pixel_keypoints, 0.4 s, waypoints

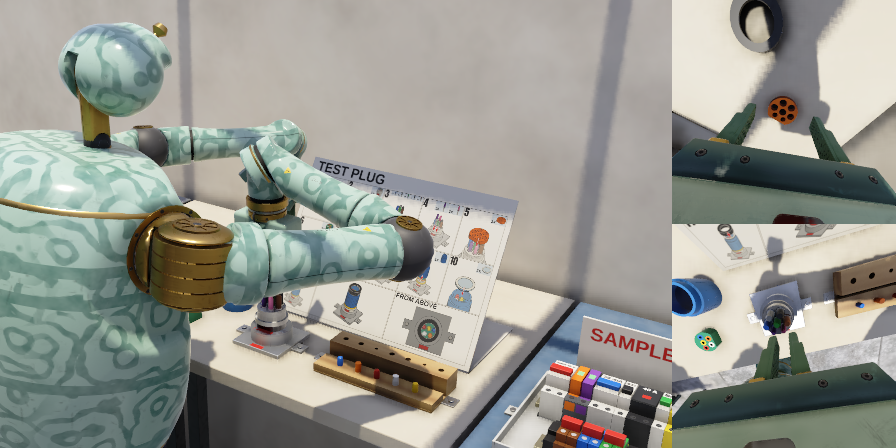R -115 96 1440, -1 93 37, 82 22 -52, 15. L -110 19 1831, -3 93 37, 18 -36 91, 76. Base. Camera 748, 2 -93 -37

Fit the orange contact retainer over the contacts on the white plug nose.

R466493451458592452475600452 L449446503454511503443536503 B500500500
